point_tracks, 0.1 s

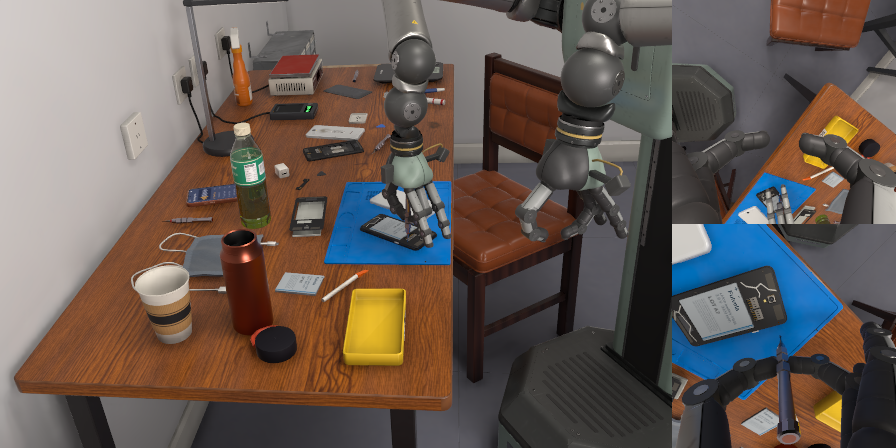R 138 -6 1391, 7 87 49, 60 35 -71, 5, tips 0 -13 129, 23 81 144, 0 10 131, -23 81 144. L 310 21 1030, -9 90 42, -92 9 -38, 26, tips 0 23 129, 23 -102 129, 0 -21 131, -23 -102 129. Base. Camera 770, -8 -87 -49
0: (405.9, 163.0, 1.333)
1: (402.7, 217.6, 1.400)
2: (411.4, 222.2, 1.382)
3: (0.000, -0.013, 0.129)
4: (0.023, 0.081, 0.144)
5: (0.000, 0.010, 0.131)
6: (-0.023, 0.081, 0.144)
10: (571.4, 158.5, 0.979)
11: (539.2, 239.3, 1.021)
12: (565.5, 236.2, 1.039)
13: (0.000, 0.023, 0.129)
14: (0.023, -0.102, 0.129)
15: (0.000, -0.021, 0.131)
16: (-0.023, -0.102, 0.129)
base: (0.000, 0.000, 0.000)

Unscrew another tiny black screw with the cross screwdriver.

0: (416.6, 173.7, 1.311)
1: (415.6, 228.2, 1.379)
2: (418.5, 233.4, 1.361)
3: (0.000, 0.008, 0.113)
4: (0.023, 0.082, 0.144)
5: (0.000, -0.023, 0.099)
6: (-0.023, 0.082, 0.144)
10: (571.3, 158.7, 0.979)
11: (539.0, 239.4, 1.022)
12: (565.5, 236.3, 1.039)
13: (0.000, 0.024, 0.129)
